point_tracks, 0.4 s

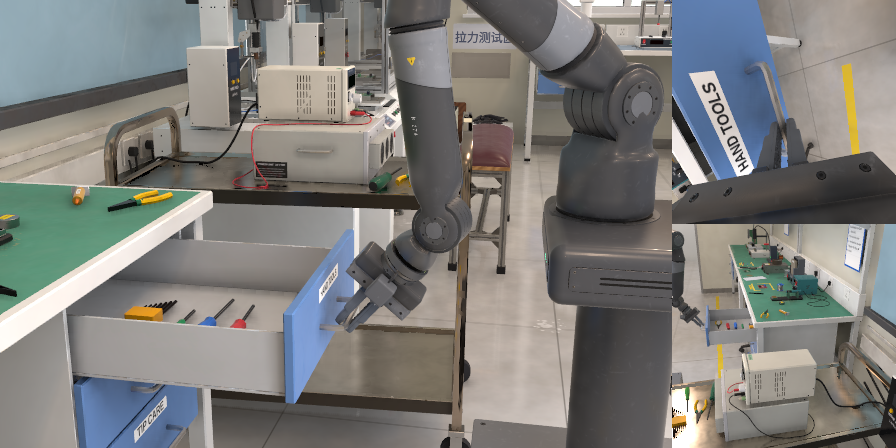R 19 147 1254, -59 66 47, 75 66 1, 10. Camera 520, 0 -96 -27
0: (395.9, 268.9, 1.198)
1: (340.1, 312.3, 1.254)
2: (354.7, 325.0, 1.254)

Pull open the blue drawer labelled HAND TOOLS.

0: (408.0, 269.8, 1.194)
1: (346.6, 309.1, 1.250)
2: (371.0, 330.3, 1.251)
